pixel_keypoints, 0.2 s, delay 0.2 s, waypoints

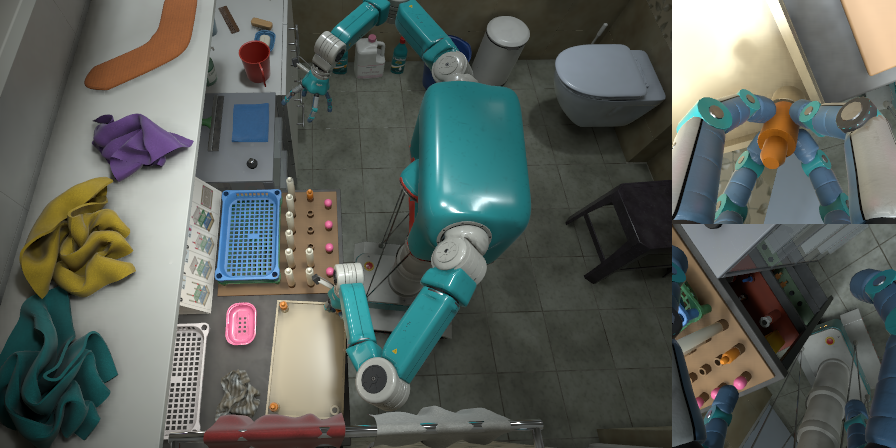R -91 -374 1370, -35 55 76, 92 4 40, 126, tips 0 -75 122, 58 0 123, 0 77 121, -58 0 123. L 10 250 1287, -10 54 83, -30 -82 49, 17, tips 0 14 122, 16 0 122, 0 -16 122, -14 0 121. Base. Camera 1316, 1 -42 -91

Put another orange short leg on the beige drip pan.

R483277500448318501492327500t500500500i499500500m500500500r501500500 L508597502503616499504627504t500499500i499500500m500501500r501500500 B500500500
